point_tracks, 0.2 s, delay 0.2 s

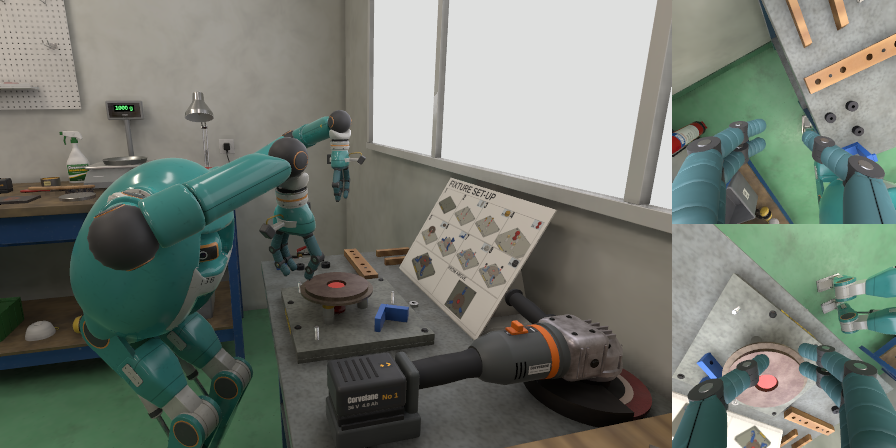R -76 92 855, 4 90 43, -83 -21 52, 32, tips 0 -25 146, 12 24 147, -12 24 147. L 14 -95 1382, 1 97 26, -27 25 -93, 39, tips 0 29 146, 12 -27 147, -12 -28 147. Base. Camera 455, -1 -97 -26
0: (292.7, 214.5, 0.804)
1: (307.8, 271.7, 0.842)
2: (287.9, 265.0, 0.869)
3: (0.000, -0.025, 0.146)
4: (0.012, 0.024, 0.147)
5: (-0.012, 0.024, 0.147)
10: (338.9, 157.3, 1.352)
11: (336.8, 195.7, 1.355)
12: (341.5, 192.4, 1.410)
13: (0.000, 0.029, 0.146)
14: (0.012, -0.027, 0.147)
15: (-0.012, -0.028, 0.147)
base: (0.000, 0.000, 0.000)

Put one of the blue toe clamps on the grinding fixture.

0: (318.1, 215.1, 0.767)
1: (321.6, 266.2, 0.837)
2: (295.5, 265.1, 0.826)
4: (0.012, 0.024, 0.146)
14: (0.012, -0.028, 0.147)
